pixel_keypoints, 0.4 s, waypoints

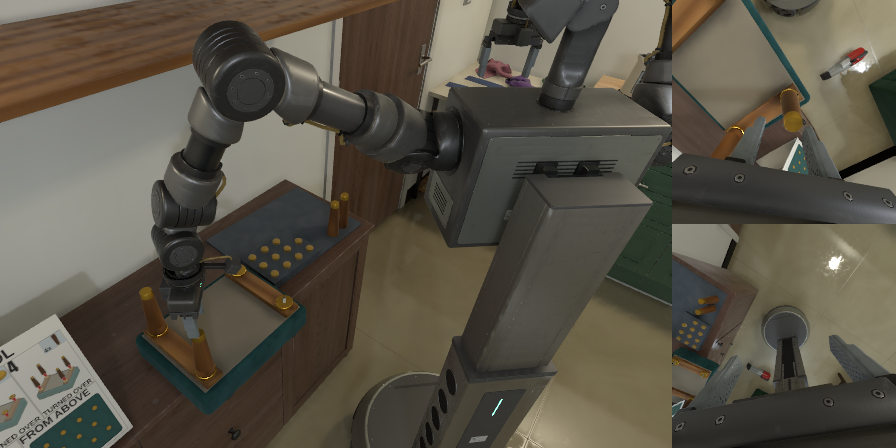R 424 -384 1115, -6 77 64, 99 -4 14, 110. L -276 190 868, -6 77 64, 9 64 -76, 47. Base. Camera 970, 6 -77 -64

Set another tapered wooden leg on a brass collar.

R681197501 L357532595372608595358579577 B500500500
